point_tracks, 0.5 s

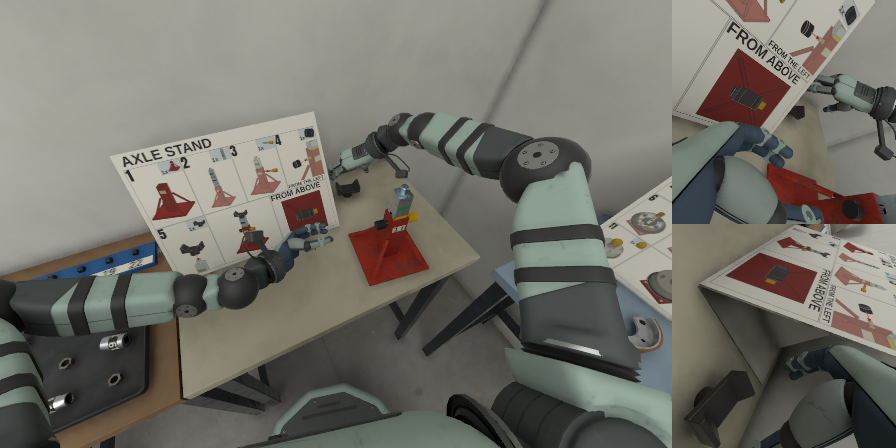R 38 -145 709, -10 20 97, -98 16 -13, 81, tips 12 -11 103, 20 89 104, 5 89 106, -8 34 55. L -25 22 538, 96 -25 15, 23 32 -92, 50, tips 12 -8 105, 20 -70 105, 5 -71 105, -9 -34 55. Base. Camera 554, 0 -63 -77
0: (356.2, 151.7, 0.592)
1: (365.5, 169.6, 0.716)
2: (331.1, 174.3, 0.703)
3: (0.012, -0.011, 0.103)
4: (0.020, 0.089, 0.104)
5: (0.005, 0.089, 0.106)
6: (-0.008, 0.034, 0.055)
10: (267.9, 248.1, 0.519)
11: (326.7, 239.3, 0.506)
12: (320.6, 227.6, 0.570)
13: (0.012, -0.008, 0.105)
14: (0.020, -0.070, 0.105)
15: (0.005, -0.071, 0.105)
16: (-0.009, -0.034, 0.055)
base: (0.000, 0.000, 0.000)

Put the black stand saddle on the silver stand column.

0: (355.1, 166.4, 0.632)
1: (364.1, 181.1, 0.756)
2: (331.5, 185.7, 0.742)
3: (0.013, -0.010, 0.103)
4: (0.020, 0.089, 0.105)
5: (0.005, 0.090, 0.105)
6: (-0.008, 0.033, 0.055)
10: (267.8, 248.1, 0.519)
11: (326.7, 239.4, 0.506)
12: (320.5, 227.6, 0.570)
14: (0.020, -0.071, 0.105)
16: (-0.009, -0.033, 0.054)
